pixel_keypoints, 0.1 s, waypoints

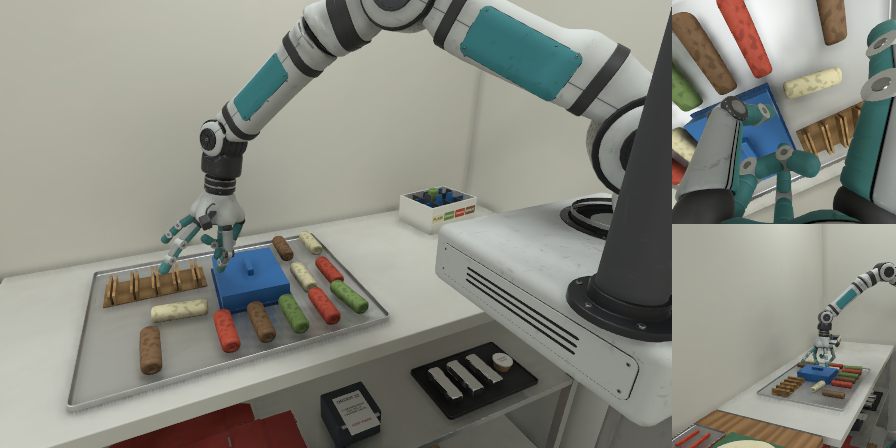R -254 74 846, -17 93 33, -61 -36 71, 103, tips 0 -31 146, 111 -36 130, 69 95 129, -18 25 146, 20 6 93. Base. Camera 1375, 0 -92 -39

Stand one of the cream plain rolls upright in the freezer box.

R366504486372608481351563492t500499500i500500500m500499501r500500500l500500500 B500500500
